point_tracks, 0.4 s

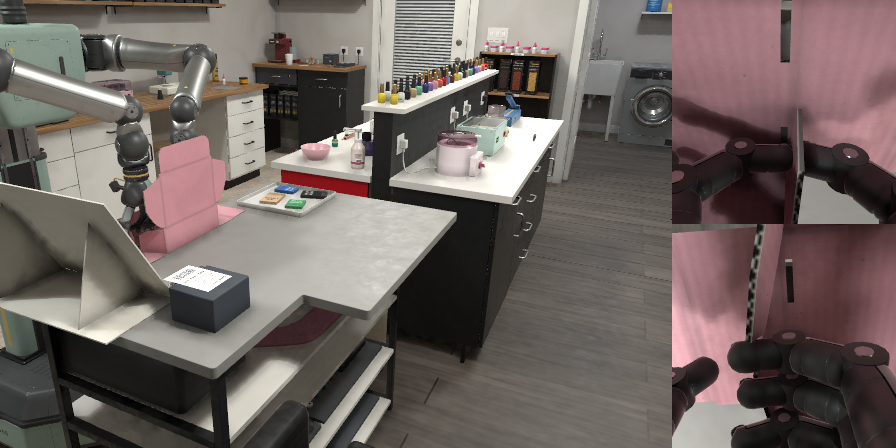R -491 26 1423, 0 94 35, 41 -32 85, 17, tips 0 -51 142, 23 -17 119, 0 -17 120, -23 -22 109. L -380 -16 1613, 20 95 22, 48 -29 83, 0, tips 0 14 128, 23 -81 143, 0 -2 127, -23 -77 145. Base. Camera 588, 1 -93 -36
0: (137.1, 188.3, 1.381)
1: (138.0, 235.6, 1.408)
2: (148.1, 230.8, 1.439)
3: (0.000, -0.051, 0.142)
4: (0.023, -0.017, 0.119)
5: (0.000, -0.017, 0.120)
6: (-0.023, -0.022, 0.109)
10: (193.2, 177.4, 1.587)
11: (206.2, 216.7, 1.622)
12: (201.5, 218.6, 1.605)
13: (0.000, 0.014, 0.128)
14: (0.023, -0.081, 0.143)
15: (0.000, -0.002, 0.127)
16: (-0.023, -0.077, 0.145)
base: (0.000, 0.000, 0.000)

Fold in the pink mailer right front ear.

0: (136.7, 186.2, 1.376)
1: (137.0, 233.6, 1.404)
2: (147.1, 228.8, 1.434)
3: (0.000, -0.052, 0.142)
4: (0.023, -0.017, 0.120)
6: (-0.023, -0.015, 0.118)
10: (192.8, 179.7, 1.589)
11: (206.1, 218.6, 1.626)
12: (201.4, 220.7, 1.609)
13: (0.000, 0.004, 0.123)
14: (0.023, -0.077, 0.145)
15: (0.000, 0.015, 0.116)
16: (-0.023, -0.077, 0.146)
